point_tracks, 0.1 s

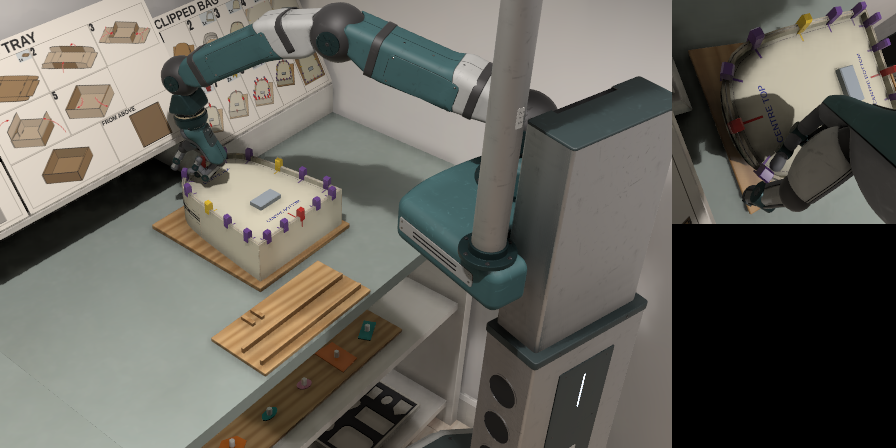R -292 -94 1898, -49 65 58, 85 51 15, 18, tips 24 6 124, 20 37 111, 5 40 64. Base. Camera 1979, 1 -80 -60
0: (216.2, 135.0, 1.828)
1: (183.5, 171.7, 1.895)
2: (199.9, 181.4, 1.900)
3: (0.024, 0.006, 0.124)
4: (0.020, 0.037, 0.111)
5: (0.005, 0.040, 0.064)
base: (0.000, 0.000, 0.000)

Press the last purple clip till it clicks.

0: (216.3, 135.0, 1.828)
1: (184.1, 171.9, 1.895)
2: (199.6, 181.1, 1.900)
3: (0.021, 0.008, 0.124)
4: (0.020, 0.038, 0.112)
